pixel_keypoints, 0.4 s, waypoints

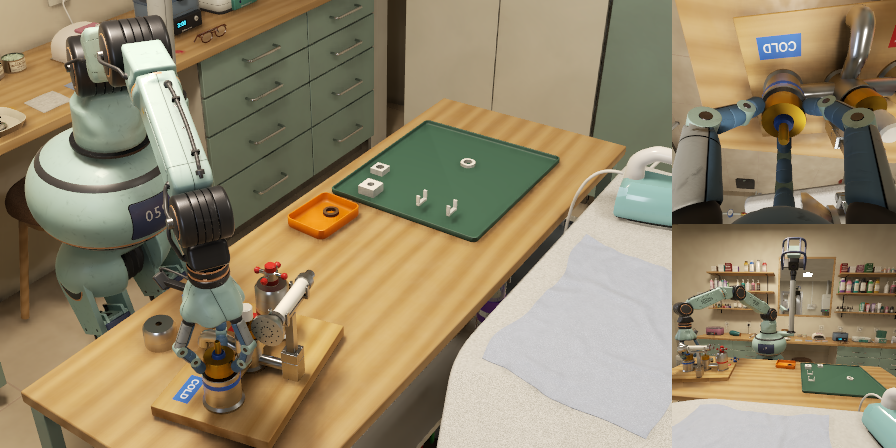R -176 200 1337, 2 84 54, 85 -31 43, 45, tips 0 -31 146, 26 16 146, -26 15 146. Base. Camera 996, -2 -84 -54

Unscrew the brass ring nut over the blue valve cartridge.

R374601500359696512406697487t500497500i504502500m496502500
